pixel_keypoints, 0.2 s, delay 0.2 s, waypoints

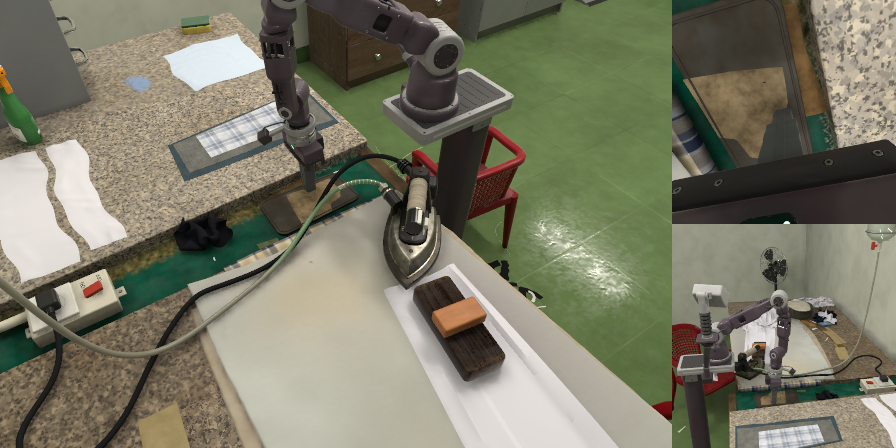R -63 -92 1227, 8 67 74, -50 -62 61, 0. Camera 819, -2 -69 -73

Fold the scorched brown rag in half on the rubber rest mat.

R467381496476445494471434497
